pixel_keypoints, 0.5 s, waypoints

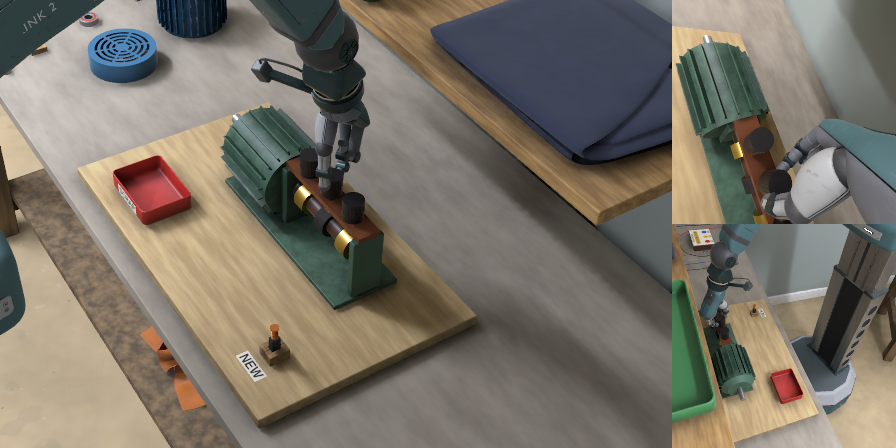R -4 -63 1482, -16 91 37, 48 -26 84, 14, tips 15 26 124, 16 67 125, 6 43 67. Camera 1979, 3 -73 -68

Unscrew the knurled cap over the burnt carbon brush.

R482298504493432503495425497t502523493i502480493m500500497
